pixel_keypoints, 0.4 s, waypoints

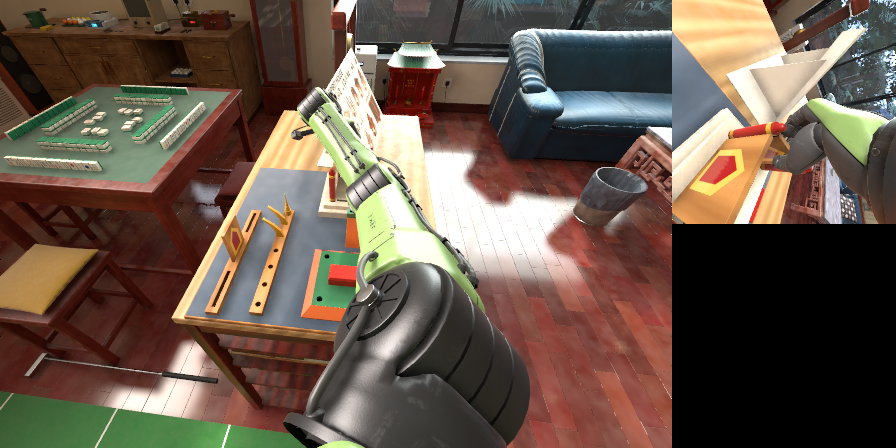R 49 -204 858, 49 66 58, 11 -70 71, 20, tips 15 29 125, 24 64 126, 6 64 125, -10 40 66. Base. Head -62 46. Camera 601, -1 -70 -72

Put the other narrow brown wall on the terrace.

R496337491515397488516385495t500500500i500500500m500500500r500500500
